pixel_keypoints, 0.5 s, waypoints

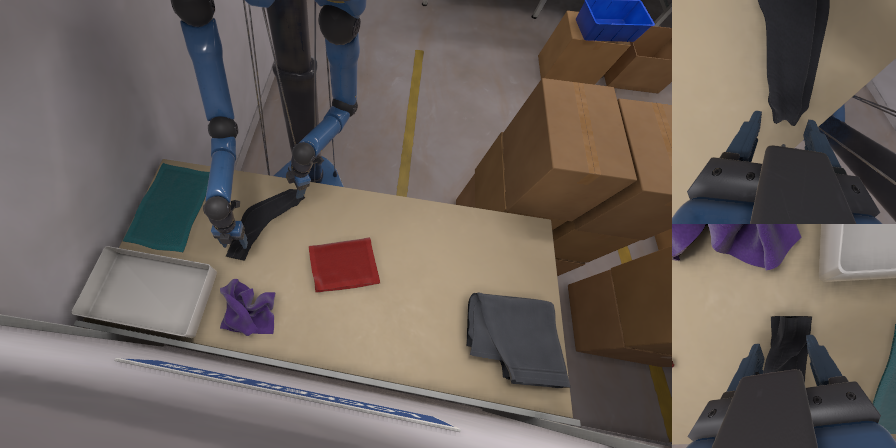R -370 72 1169, -2 53 85, -100 -5 0, 62. L -158 -143 1267, -22 42 88, -43 -85 29, 62. Base. Camera 1186, 0 -42 -91

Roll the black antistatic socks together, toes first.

R389503499409524505387532495 L467429491454434487469462502 B500500500
